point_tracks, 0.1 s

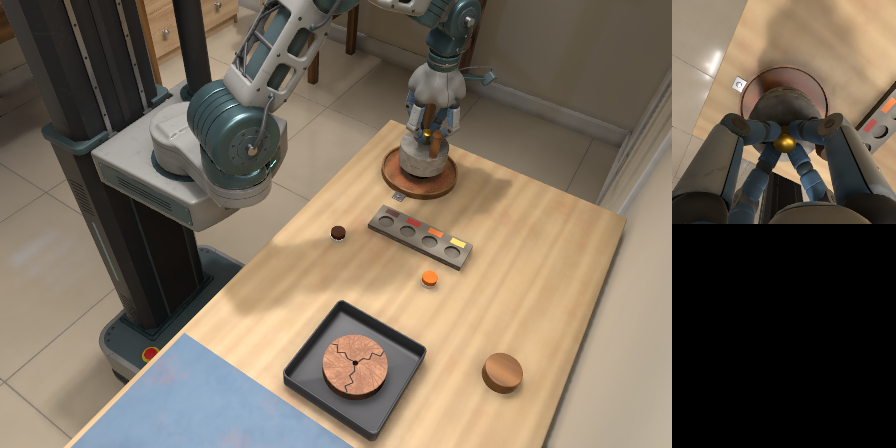R 191 -191 1106, -5 68 73, -72 49 -49, 18, tips 0 -18 156, 20 0 157, 0 19 157, -17 0 157. Base. Camera 791, 5 -67 -74
0: (437.1, 81.6, 1.018)
1: (432.0, 128.1, 1.115)
2: (420.5, 135.3, 1.096)
3: (0.000, -0.018, 0.156)
4: (0.020, 0.000, 0.157)
5: (0.000, 0.019, 0.157)
6: (-0.017, 0.000, 0.157)
base: (0.000, 0.000, 0.000)

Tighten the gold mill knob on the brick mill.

0: (437.0, 81.7, 1.017)
1: (429.7, 129.6, 1.111)
2: (422.8, 134.1, 1.099)
3: (0.000, -0.001, 0.146)
4: (-0.008, 0.002, 0.139)
5: (-0.001, -0.008, 0.139)
6: (0.008, 0.002, 0.140)
base: (0.000, 0.000, -0.001)
